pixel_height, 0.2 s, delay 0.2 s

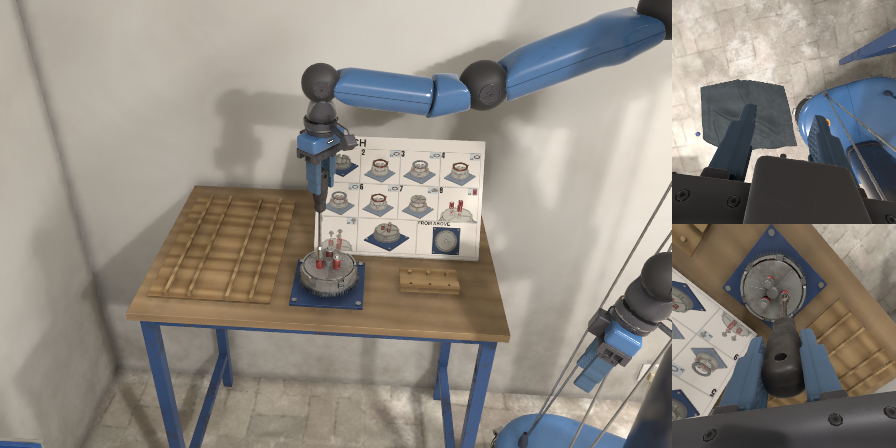R -26 632 1098, 0 100 0, -65 0 -76, 31. L 437 776 707, -34 94 -1, 42 17 89, 50. Base. Camera 920, 1 56 83, 100 -1 0

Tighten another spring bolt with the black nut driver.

R318183288500608500491 L585372144 B500500500
